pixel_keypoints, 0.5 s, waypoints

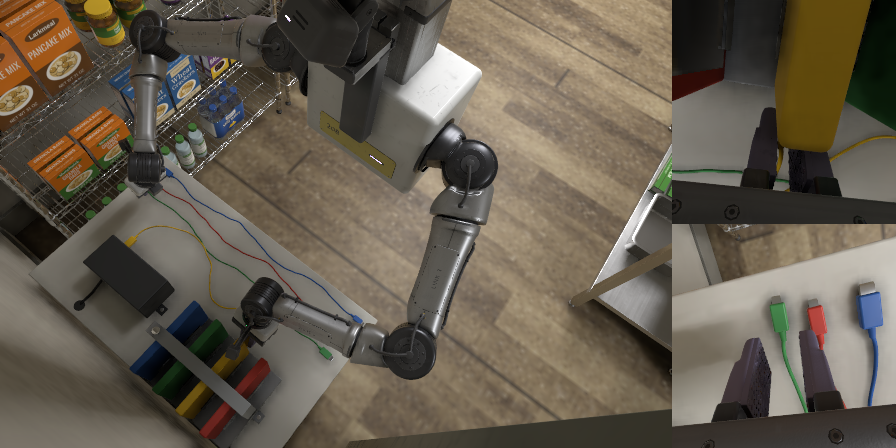R -529 -109 1350, -33 17 93, 66 -66 35, 26. L -204 271 1161, -27 63 73, -78 -59 21, 13. Base. Camera 1267, 7 -42 -91

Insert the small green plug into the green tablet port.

R307428518302451517315437517 L421634498409668495415676498 B500500501
